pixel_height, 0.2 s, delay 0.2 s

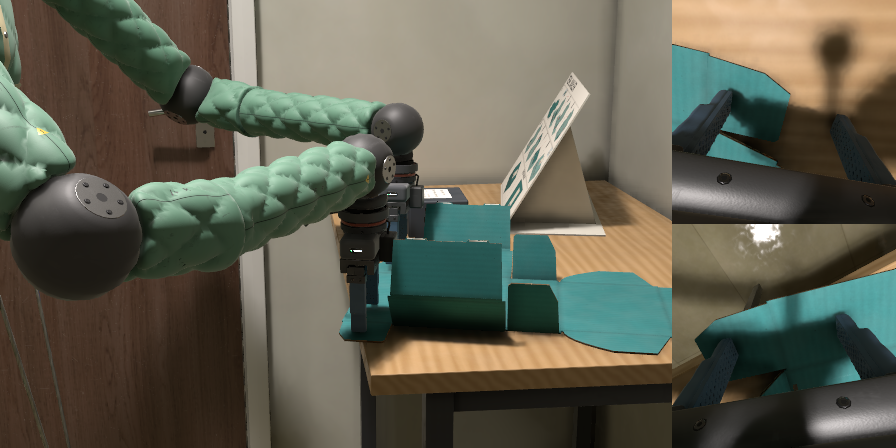R 33 451 1286, 1 100 6, 21 -6 98, 89. L 96 450 1581, -1 100 -6, 21 6 98, 90. Base. Camera 471, 0 25 97, 100 2 0

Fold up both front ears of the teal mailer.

R362313013500500500500 L393253015500500500500 B500500500
